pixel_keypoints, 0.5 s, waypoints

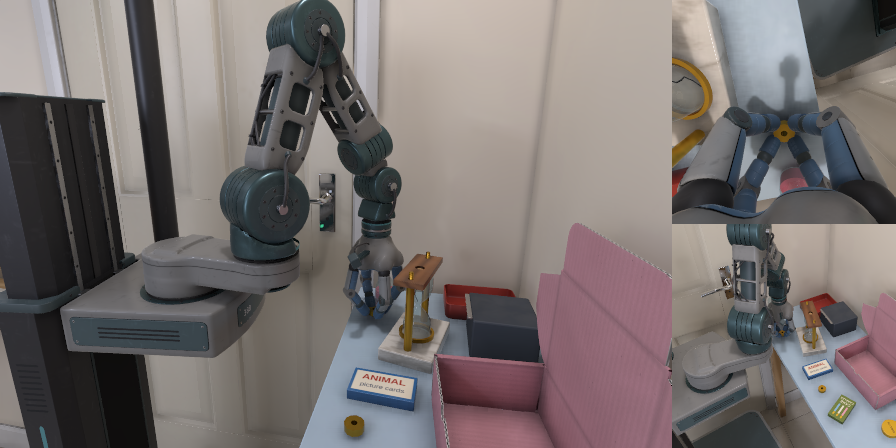R 81 174 821, 0 97 26, -27 -25 93, 21, tips 0 -20 157, 20 0 156, 0 20 157, -20 0 157. Base. Camera 406, 0 -97 -26

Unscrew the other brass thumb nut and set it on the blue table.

R538546503539631512535623495t500505498i491500496m498490496r511500495 B500500500
